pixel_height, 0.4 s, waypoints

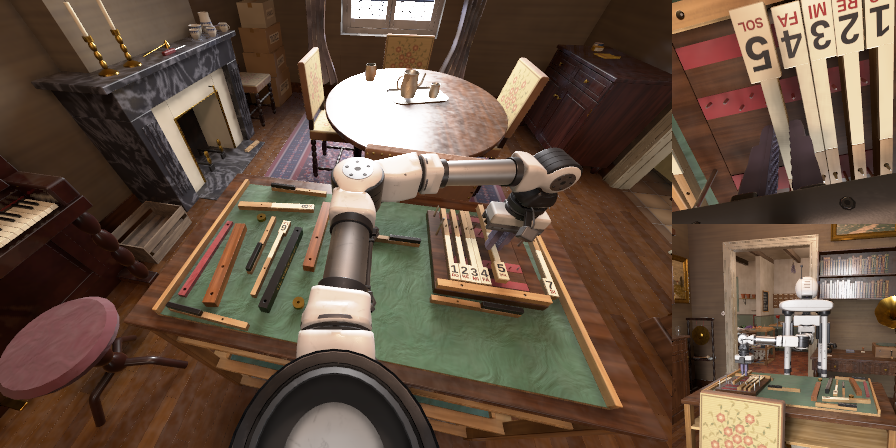R 399 491 379, 0 100 0, -98 0 18, 12. Base. Head -1 47. Camera 581, 0 74 68, 100 0 0

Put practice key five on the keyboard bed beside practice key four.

R490247076500500500489 B500500500 E501499
